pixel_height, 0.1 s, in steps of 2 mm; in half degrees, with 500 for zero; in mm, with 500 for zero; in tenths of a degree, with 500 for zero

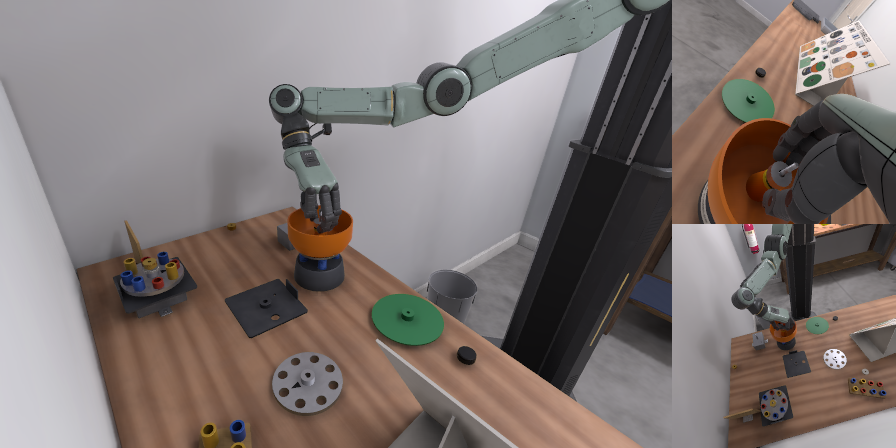R -24 385 715, 0 100 -1, 50 0 -87, 35, tips 20 29 149, 30 83 149, 8 83 150, -13 48 79. Base. Camera 1401, 2 48 88, 100 -3 0

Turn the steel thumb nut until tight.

R318219508500500500497t500503500i500498500m500496500r500501500 B500500500
